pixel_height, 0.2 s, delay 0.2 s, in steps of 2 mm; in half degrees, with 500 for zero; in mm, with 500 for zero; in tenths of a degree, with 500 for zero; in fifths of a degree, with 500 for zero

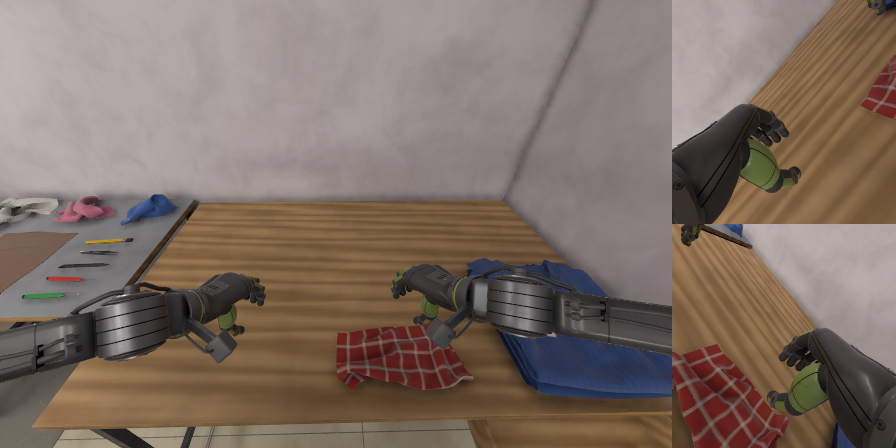R 146 440 317, -10 98 19, -45 -21 87, 46, tips 15 16 124, 21 78 126, 4 77 125, -13 77 122, -28 80 109. L -171 444 300, 7 98 20, -36 21 -91, 46, tips 15 -16 124, 21 -77 125, 4 -77 125, -12 -78 122, -27 -80 109. Base. Head 0 36. Camera 1363, 0 60 80, 100 0 0

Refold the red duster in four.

R409305461499497499501t500500500i500500500m500500500r500500500l500500500 L252313459499500501511t500509500i500492500m500492500r500492500l500492500 B500500500 E500501
